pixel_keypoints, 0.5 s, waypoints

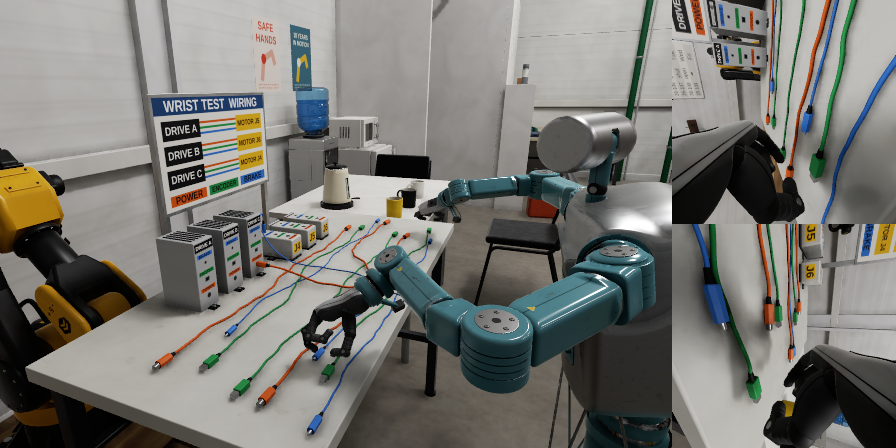R 362 -15 1640, 23 47 85, -95 -8 31, 14, tips 17 26 106, 17 67 108, 6 43 74. L -27 252 812, -28 87 -40, 91 11 -39, 14, tips 17 -26 106, 17 -67 108, 6 -44 74. Base. Camera 530, -2 -95 -30

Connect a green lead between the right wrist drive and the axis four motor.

R590487510598510508586509510t500500500i500500500m500501500 L505638516498730516480723518t500500500i500500500m500500500 B500500500
